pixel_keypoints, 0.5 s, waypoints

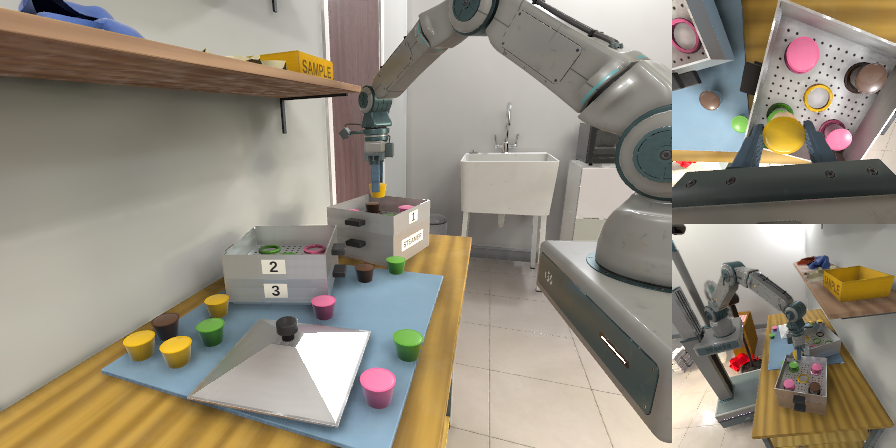R 113 -104 1007, 6 96 26, 26 -26 93, 47. Camera 382, -4 -96 -27

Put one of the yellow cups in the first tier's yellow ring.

R540385568539450573543445561
